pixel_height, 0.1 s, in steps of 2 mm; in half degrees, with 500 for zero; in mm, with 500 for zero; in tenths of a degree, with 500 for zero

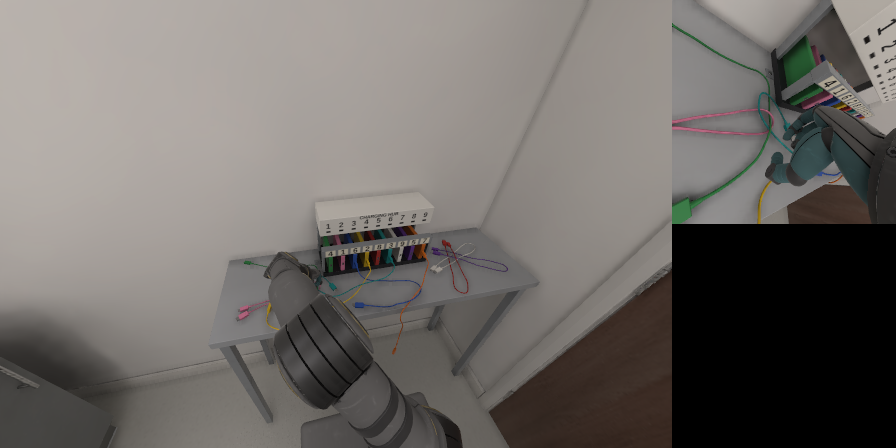R -73 596 450, 5 99 -10, 52 6 85, 12, tips 14 22 91, 14 57 92, 5 36 62. Base. Camera 1504, 0 59 81, 100 0 0

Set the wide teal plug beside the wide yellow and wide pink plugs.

R323282459494532488499t500500500i500499500m500501500 B500500500
